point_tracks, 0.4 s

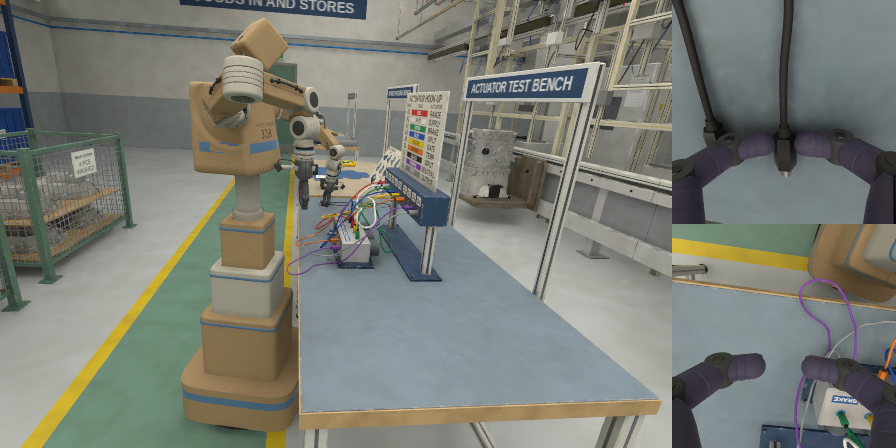R -100 -48 1113, -6 95 32, -19 -32 93, 24, tips 0 -21 130, 0 20 131. L -61 -100 2036, -21 90 39, 20 43 -88, 12, tips 0 15 128, 0 -13 130. Base. Camera 550, 5 -95 -32
0: (303.0, 167.5, 1.075)
1: (302.7, 209.2, 1.092)
2: (301.1, 205.1, 1.133)
3: (0.000, -0.021, 0.130)
4: (0.000, 0.020, 0.131)
10: (328.3, 184.4, 1.990)
11: (324.4, 205.9, 2.022)
12: (323.4, 203.7, 2.050)
13: (0.000, 0.015, 0.128)
14: (0.000, -0.013, 0.130)
base: (0.000, 0.000, 0.000)

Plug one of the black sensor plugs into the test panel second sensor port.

0: (303.0, 167.5, 1.075)
1: (302.7, 209.2, 1.092)
2: (301.2, 205.1, 1.133)
3: (0.000, -0.022, 0.130)
10: (328.6, 182.9, 1.984)
11: (324.5, 204.0, 2.022)
12: (323.8, 202.6, 2.040)
13: (0.000, 0.003, 0.122)
14: (0.000, 0.005, 0.119)
